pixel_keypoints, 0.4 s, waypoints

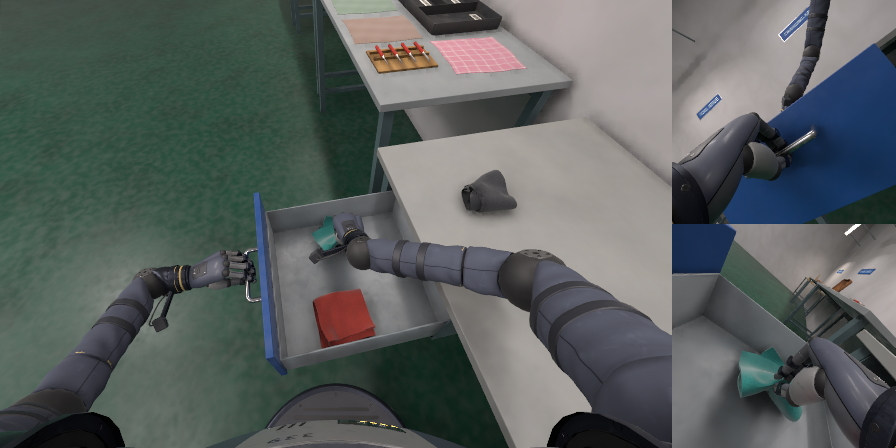R 11 34 851, -6 33 94, -21 -93 31, 1, tips 14 35 125, 21 50 126, 4 51 125, -13 47 121, -28 49 109. L -211 137 724, 75 25 62, -63 57 53, 0, tips 13 -42 123, 20 -50 123, 5 -49 122, -13 -51 121, -29 -58 109. Base. Head 0 54. Camera 1371, 0 -59 -81

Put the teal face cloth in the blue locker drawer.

R508505498504528499504523496t503521492i499489496m501495497r500500501l500500500 L366569497413583497417577497t505466481i500517491m500504498r501501500l501505499 B500500500 E500499
